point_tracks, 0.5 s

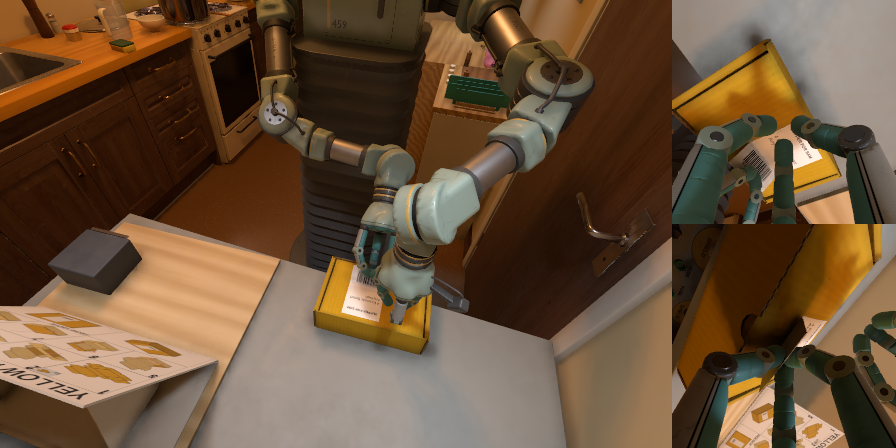R 76 103 680, -21 98 -5, -11 -8 -99, 0, tips 0 -7 144, 4 4 145, -7 4 144. L 111 151 582, -3 70 72, -25 69 -68, 16, tips 0 16 147, 14 -8 147, -14 -8 147. Base. Camera 649, 3 -69 -72
0: (381.6, 216.5, 0.687)
1: (370.5, 270.5, 0.690)
2: (370.5, 271.1, 0.671)
3: (0.000, -0.007, 0.144)
4: (0.004, 0.004, 0.145)
5: (-0.007, 0.004, 0.144)
10: (407.9, 265.9, 0.496)
11: (393.9, 313.4, 0.570)
12: (396.2, 296.7, 0.595)
13: (0.000, 0.016, 0.147)
14: (0.014, -0.008, 0.147)
15: (-0.014, -0.008, 0.147)
base: (0.000, 0.000, 0.000)

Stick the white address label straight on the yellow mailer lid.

0: (381.6, 216.3, 0.687)
1: (370.5, 270.2, 0.692)
2: (370.5, 271.1, 0.668)
3: (0.000, 0.005, 0.138)
4: (-0.014, -0.008, 0.131)
5: (0.009, -0.005, 0.133)
10: (370.6, 261.0, 0.538)
11: (362.0, 305.8, 0.612)
12: (365.4, 290.6, 0.636)
15: (-0.013, -0.008, 0.147)
